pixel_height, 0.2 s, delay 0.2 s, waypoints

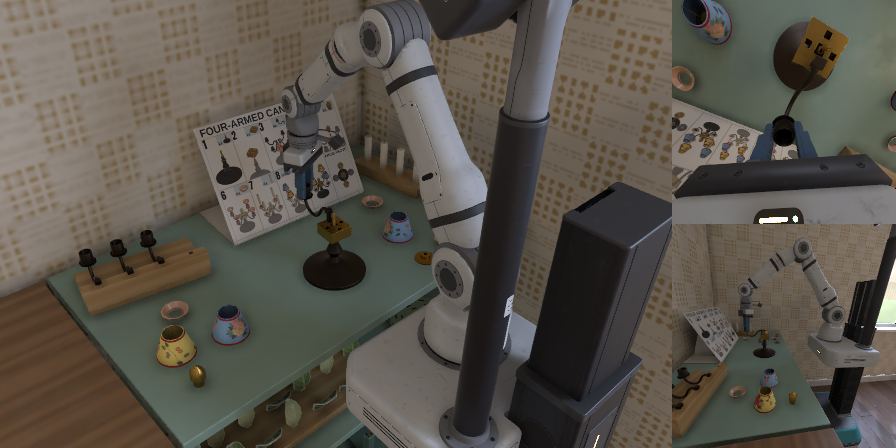R -77 759 1258, 0 100 0, -39 0 -92, 28. Base. Camera 928, 0 56 83, 100 1 0

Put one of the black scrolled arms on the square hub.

R304189166500500500472 B500500500
